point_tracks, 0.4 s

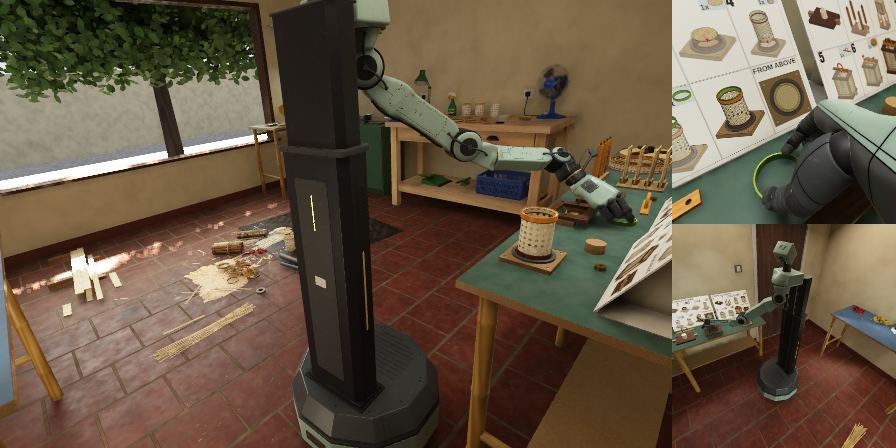R 921 -31 1141, 71 67 22, -7 38 -92, 32, tips 20 21 149, 20 91 150, 8 53 90, -13 48 79. Base. Camera 499, -8 -92 -37
0: (600.0, 187.7, 1.114)
1: (615.0, 210.5, 1.165)
2: (625.8, 216.2, 1.117)
3: (0.020, 0.021, 0.149)
4: (0.020, 0.091, 0.150)
5: (0.008, 0.053, 0.090)
6: (-0.013, 0.048, 0.079)
base: (0.000, 0.000, 0.000)

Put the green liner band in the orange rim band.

0: (600.1, 182.3, 1.099)
1: (617.2, 206.4, 1.142)
2: (624.9, 210.4, 1.108)
3: (0.020, 0.026, 0.148)
4: (0.021, 0.085, 0.149)
5: (0.008, 0.052, 0.083)
6: (-0.013, 0.048, 0.074)
base: (0.000, 0.000, -0.001)
